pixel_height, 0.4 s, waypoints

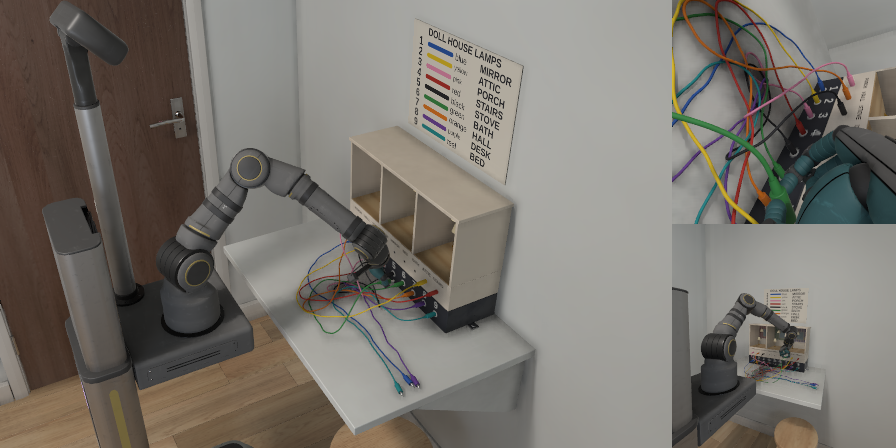R 125 1056 1374, 46 89 -3, -25 17 95, 2, tips 15 28 90, 15 48 91, 6 38 52. Base. Camera 1189, 0 54 84, 100 0 0

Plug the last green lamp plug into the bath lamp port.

R397276108497476504498t502513493i503488492m500500500 B500500500
